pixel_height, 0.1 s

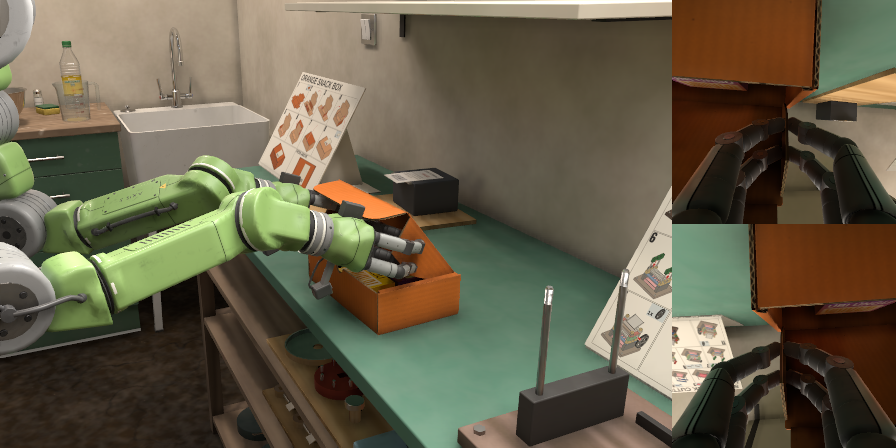R 104 357 901, 85 35 40, -42 -3 91, 0, tips 18 -9 145, 18 6 144, -18 7 145, -18 -7 144. L 6 358 1090, 81 35 47, -51 4 86, 0, tips 19 9 145, 18 -6 144, -18 -7 145, -18 7 144. Base. Camera 470, 0 32 95, 100 1 0

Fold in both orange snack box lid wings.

R408259104504499491500t500508496i500492497m500489495r500509496 L340219104505501492500t500493497i500506497m500508496r500492496 B500500500
